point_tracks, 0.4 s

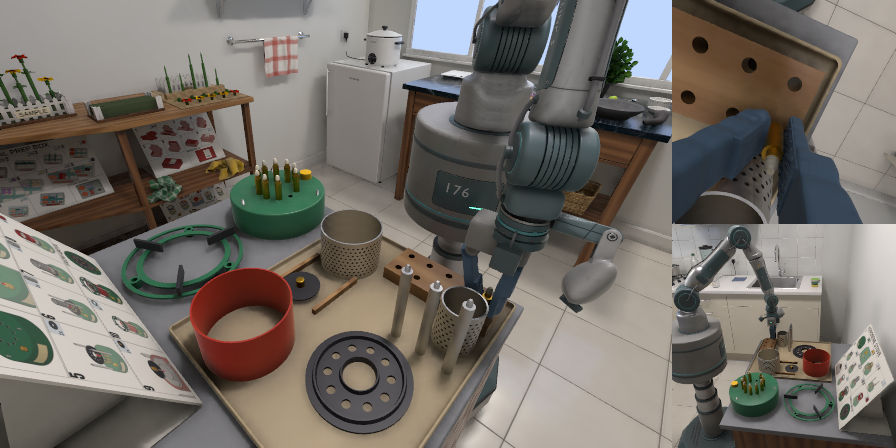R 242 127 534, -2 83 56, 79 36 -50, 13. Base. Camera 454, 2 -83 -56
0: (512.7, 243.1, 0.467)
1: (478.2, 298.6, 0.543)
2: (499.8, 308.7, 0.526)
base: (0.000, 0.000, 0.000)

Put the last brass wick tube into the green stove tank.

0: (518.1, 230.5, 0.455)
1: (483.9, 289.9, 0.529)
2: (502.2, 298.2, 0.515)
